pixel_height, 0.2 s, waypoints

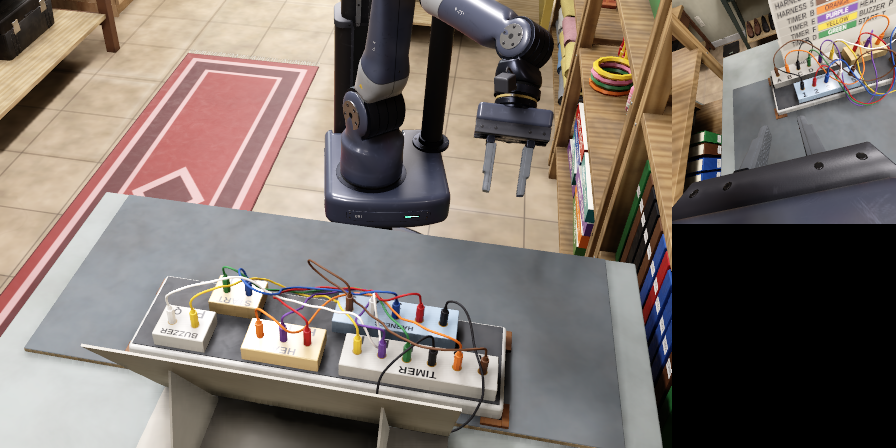R 259 678 904, -15 71 -69, -98 -1 21, 40. Base. Camera 1022, 0 64 77, 100 -1 0

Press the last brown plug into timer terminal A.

done
